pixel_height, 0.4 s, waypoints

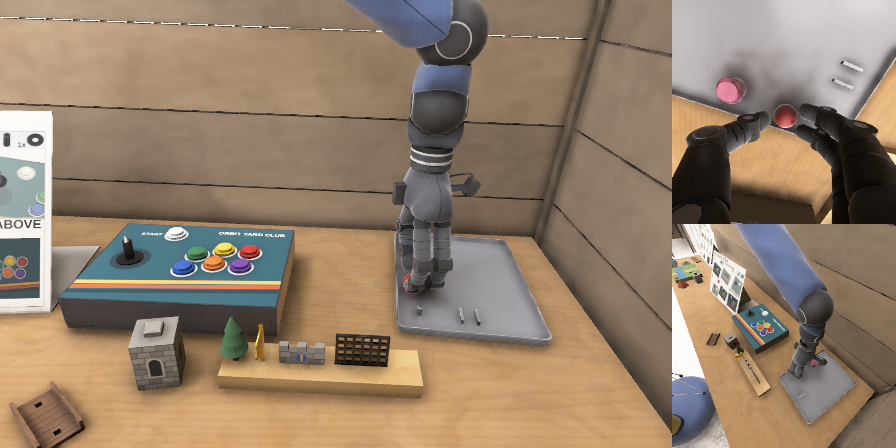R 140 399 606, -1 100 0, 19 0 -98, 34, tips 0 -29 176, 15 28 178, -15 27 177. Base. Camera 443, 1 47 88, 100 -3 0

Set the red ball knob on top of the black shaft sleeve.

R413274034500500500501t500500500i500500500m500501501 B500500500
